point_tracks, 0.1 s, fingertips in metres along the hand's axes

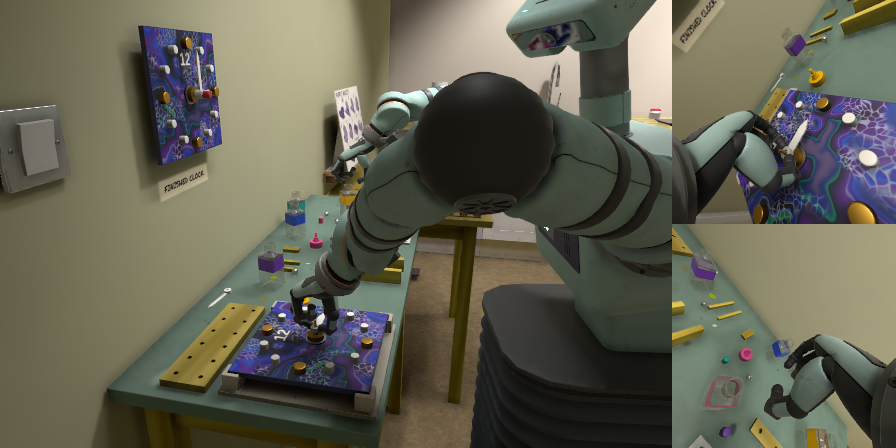R 39 -98 1128, 1 94 34, -99 -3 10, 16, tips 13 19 90, 14 60 91, 5 36 62. L -34 166 698, 2 94 33, 84 17 -51, 4, tips 15 -26 90, 16 -49 92, 6 -38 53. Base. Camera 430, -1 -94 -34
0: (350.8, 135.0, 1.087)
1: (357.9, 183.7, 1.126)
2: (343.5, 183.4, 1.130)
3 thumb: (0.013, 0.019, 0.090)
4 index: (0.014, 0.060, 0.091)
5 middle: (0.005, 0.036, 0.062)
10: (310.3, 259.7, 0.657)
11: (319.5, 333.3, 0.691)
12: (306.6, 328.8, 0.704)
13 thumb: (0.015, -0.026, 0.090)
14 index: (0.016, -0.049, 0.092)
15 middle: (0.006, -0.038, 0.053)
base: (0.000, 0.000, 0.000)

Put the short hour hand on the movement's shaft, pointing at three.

0: (350.7, 135.0, 1.088)
1: (357.9, 183.7, 1.126)
2: (343.5, 183.5, 1.130)
5 middle: (0.005, 0.037, 0.062)
10: (310.4, 259.6, 0.658)
11: (319.6, 333.2, 0.692)
12: (306.7, 328.7, 0.704)
13 thumb: (0.015, -0.025, 0.090)
14 index: (0.015, -0.049, 0.092)
15 middle: (0.006, -0.037, 0.053)
